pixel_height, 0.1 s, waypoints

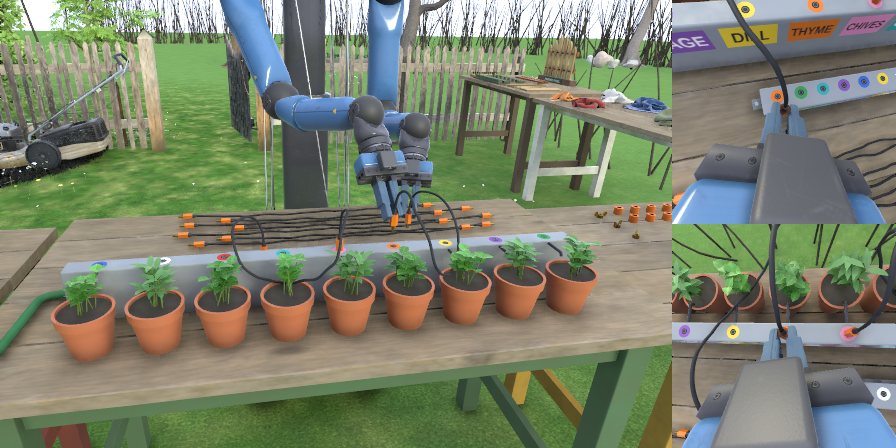R 117 349 850, 22 75 -62, -94 0 -35, 12. L 179 411 1009, -11 75 -65, -99 1 17, 12. Base. Camera 518, 1 40 91, 100 -2 0

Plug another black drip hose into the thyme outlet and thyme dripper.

R392222151500500500488 L412225087500500499488 B500500500
